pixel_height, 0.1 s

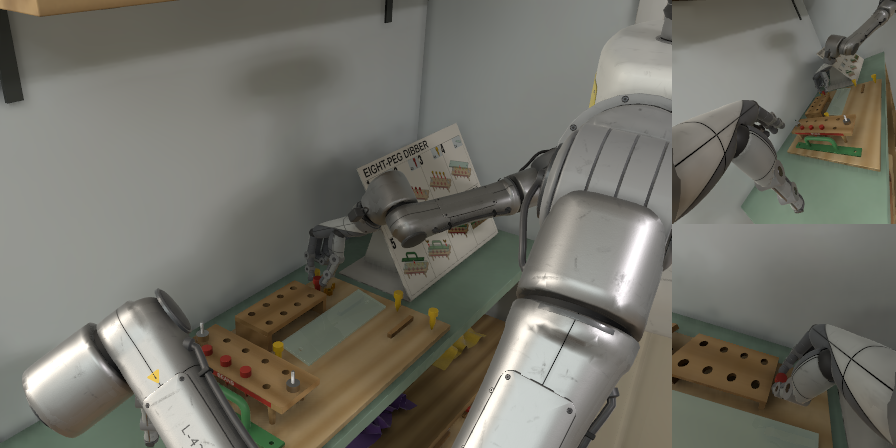R -23 679 1156, -24 94 -25, -72 0 69, 6, tips 16 35 134, 17 66 136, 7 47 80, -11 43 71. L -205 540 644, 6 93 35, 12 34 -93, 104, tips 9 10 133, 25 -112 135, 7 -113 135, -11 -113 131. Camera 759, 1 44 90, 100 -2 0

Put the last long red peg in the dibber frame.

R316262113500500500494t501511496i502489496m500500496r500500498 L160387220
